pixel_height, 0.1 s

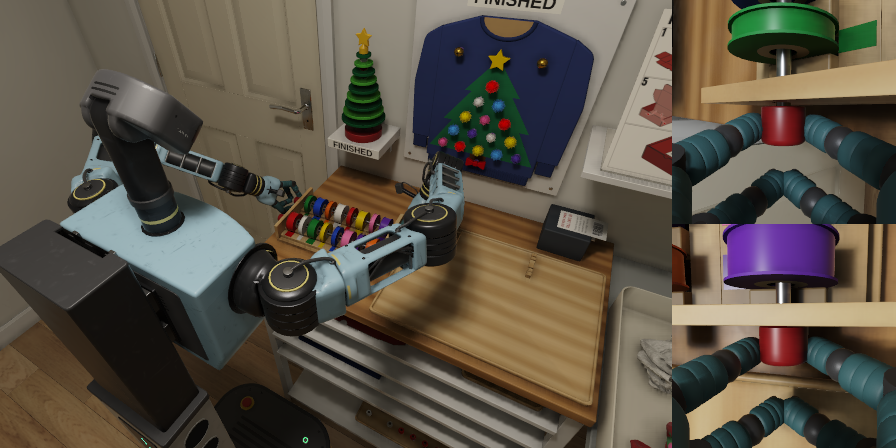R 168 762 805, -34 94 -5, 45 21 87, 19, tips 19 -17 130, 19 18 130, -19 5 127, -19 -5 126. L -165 764 980, 62 68 39, -34 69 -64, 17, tips 18 16 130, 19 -17 130, -19 -5 130, -19 5 130. Base. Camera 802, -3 66 75, 100 4 0

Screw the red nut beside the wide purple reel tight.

R407234041507500496494t500499500i500501500m500501500r500499500 L292199039493501504485t501475488i501539474m500534473r500465472 B500500500
